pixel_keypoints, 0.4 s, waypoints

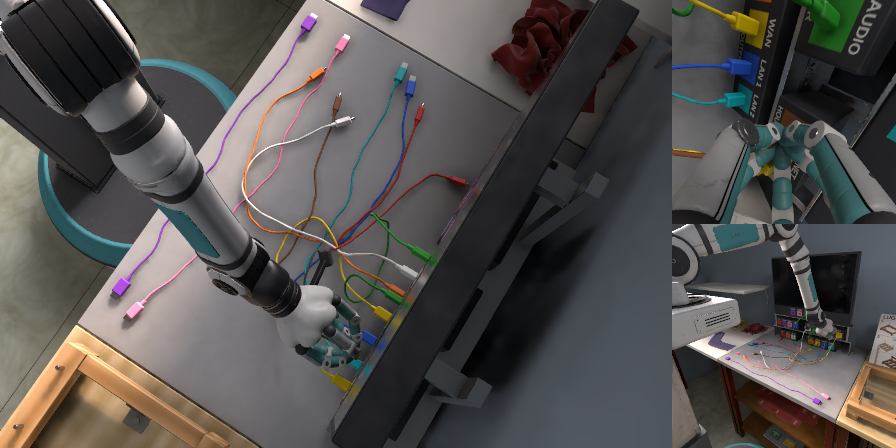R 22 198 1117, 63 57 54, 10 62 -78, 3, tips 0 -13 147, 5 -4 143, 3 6 142, -7 7 145, -18 -1 145. Base. Camera 1274, 1 -22 -98

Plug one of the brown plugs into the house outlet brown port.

R467633499516677502519701496t502525483i480509482m489483485r517481481l523491488 B500500500
